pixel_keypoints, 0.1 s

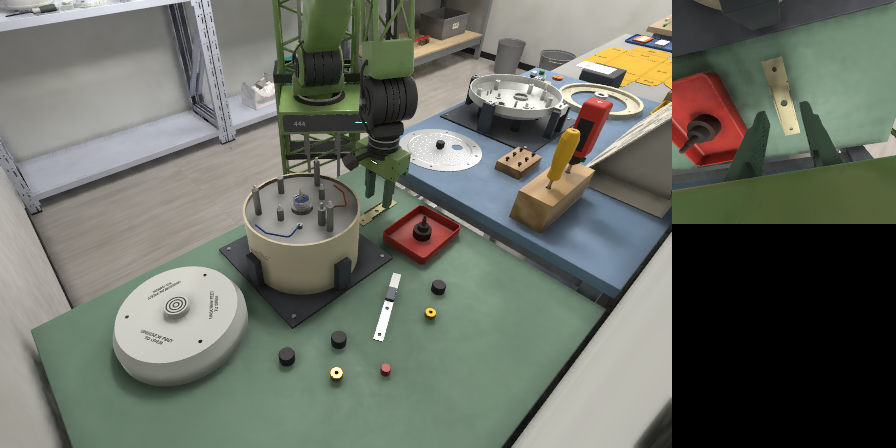R 96 -53 911, -1 76 65, -70 -47 54, 40. Base. Camera 585, 0 -75 -66

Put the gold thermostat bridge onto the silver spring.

R545401507551477506531460506 B500500500
